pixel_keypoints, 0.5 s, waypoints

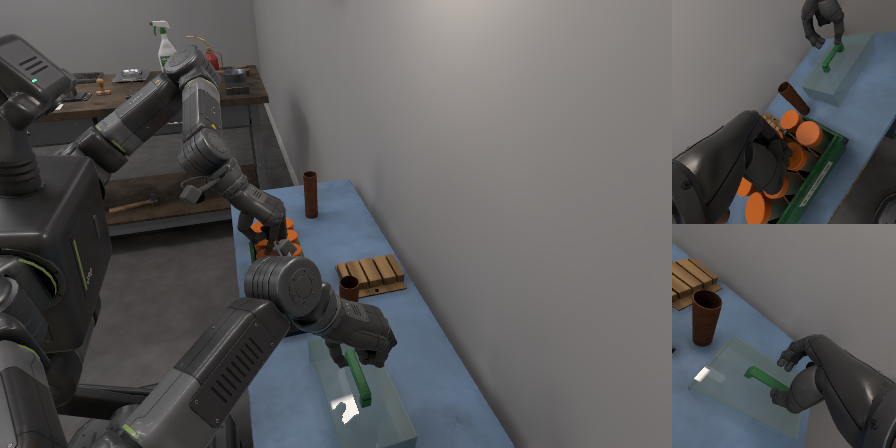R 34 206 613, 0 82 57, 96 -17 24, 34, tips 15 22 124, 24 71 125, 6 71 125, -10 40 66, -21 39 60. L -139 51 796, 0 82 57, -99 -9 14, 0, tips 21 -44 80, 18 -47 124, 6 -44 74, -10 -40 66, -22 -39 60. Base. Camera 659, 0 -82 -57

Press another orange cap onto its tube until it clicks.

R524616499503704498538690500t500500500i500500500m500500500r500500500l500500500 L425471514427544513437546514t500500500i500501500m500500500r500500500l500500500 B500500500
